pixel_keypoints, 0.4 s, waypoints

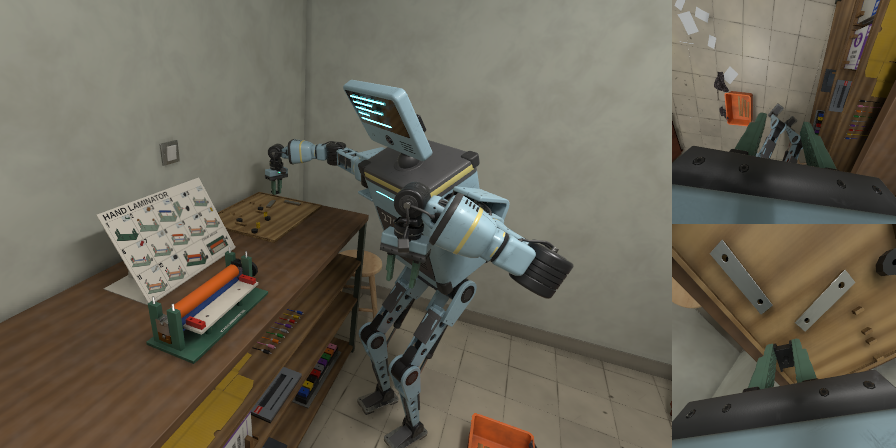R -306 -167 1967, -6 91 41, -71 25 -66, 23. L 161 135 943, -5 91 41, -87 -25 43, 48. Base. Camera 719, 5 -91 -41

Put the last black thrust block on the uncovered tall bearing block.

R436417412438452411435453418 L570515500 B500500500
